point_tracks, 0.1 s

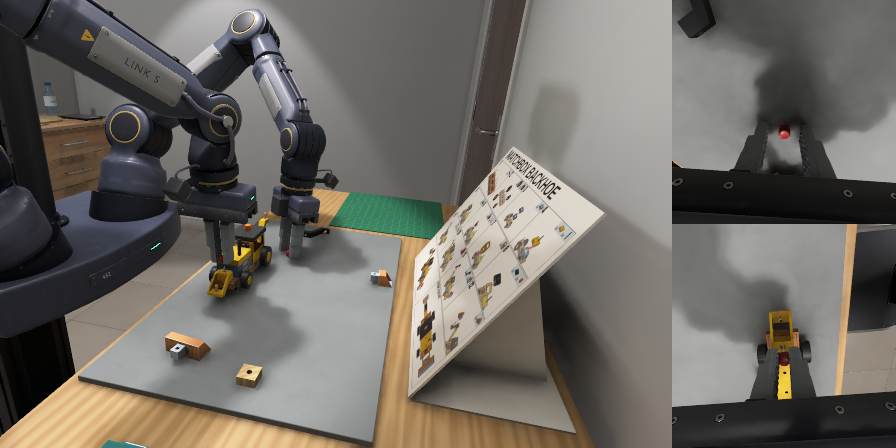R -186 50 656, -5 90 44, -98 -14 17, 10. L -97 51 834, -15 95 29, 58 32 -75, 32. Base. Camera 369, 7 -94 -35
0: (215.0, 184.4, 0.603)
1: (230.0, 254.8, 0.653)
2: (212.7, 252.0, 0.658)
10: (295.4, 191.8, 0.800)
11: (294.6, 252.4, 0.815)
12: (282.2, 243.2, 0.854)
base: (0.000, 0.000, 0.000)

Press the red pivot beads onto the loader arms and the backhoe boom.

0: (215.0, 184.4, 0.603)
1: (227.1, 254.4, 0.654)
2: (215.6, 252.5, 0.658)
10: (295.5, 191.7, 0.799)
11: (290.7, 249.4, 0.826)
12: (285.9, 245.9, 0.841)
